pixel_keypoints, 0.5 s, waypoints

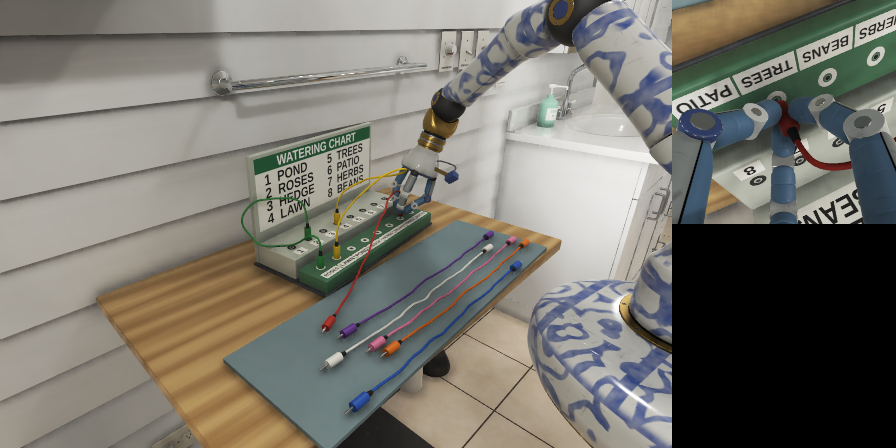R 156 -39 995, -35 88 30, -93 -30 -22, 9, tips 0 -11 145, 11 6 146, -12 6 146. Base. Camera 446, -1 -91 -42

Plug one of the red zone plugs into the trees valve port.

R585413507571487508557480506t500519489i472487479m530486478
